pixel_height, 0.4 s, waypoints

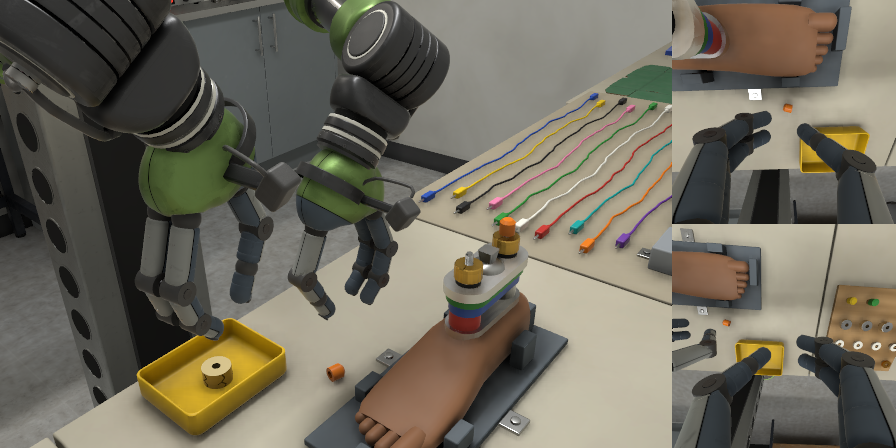R -99 272 399, 0 100 0, -54 0 -84, 28, tips 0 -23 146, 12 22 147, -12 23 146. L -5 355 524, -1 100 0, -75 0 -66, 28, tips 0 23 146, 12 -22 146, -12 -22 146. Base. Camera 464, -2 47 88, 100 4 0

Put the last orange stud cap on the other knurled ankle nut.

R219299192500500500499t500500499i500500500m500499500 L339315082500445500499t500500500i500500500m500500500 B500500500
